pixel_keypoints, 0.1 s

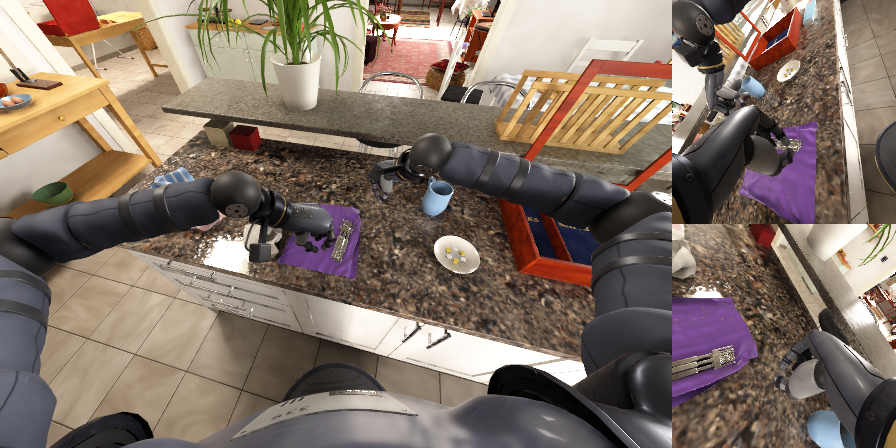R 120 -77 624, 0 63 78, -39 -72 58, 0, tips 16 37 122, 17 56 123, 6 43 73, -10 40 65, -21 39 58. L -38 53 511, 7 59 80, -96 27 -12, 0, tips 16 -37 122, 17 -57 123, 6 -43 73, -10 -40 64, -21 -39 58. Base. Head -6 52. Camera 546, 0 -62 -78

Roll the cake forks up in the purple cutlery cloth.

R543406514538463513535456513t500497501i499504501m500500500r500500501l500500501 L484489517483539513497536512t499509502i498492503m500500501r500500501l500500501 B500500500
